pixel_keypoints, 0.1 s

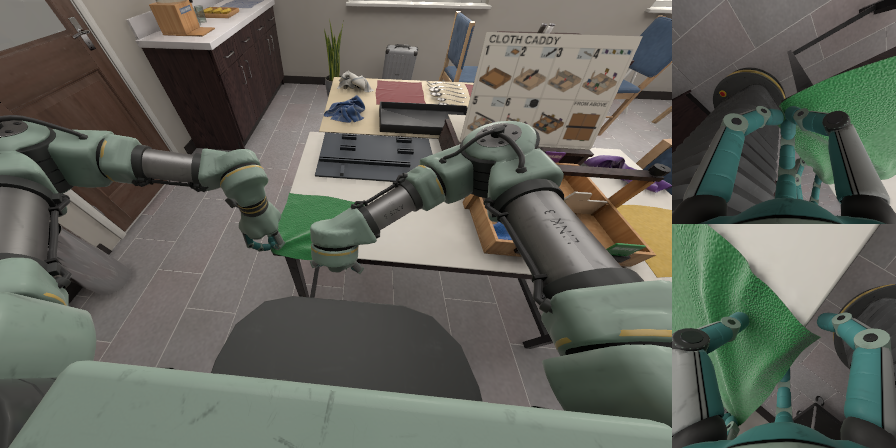R 8 84 612, 4 23 97, -12 97 -23, 85, tips 0 -52 146, 43 25 147, -43 25 147. L -173 55 600, 0 61 79, 6 -79 61, 1, tips 0 10 144, 5 -6 142, -8 1 142. Base. Head 5 52. Camera 530, 0 -61 -79

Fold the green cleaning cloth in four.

R500537493504519493499573496t500504500i497498500m504498500 L422486500435523504433537496t500485491i483512487m519505488 B500500500
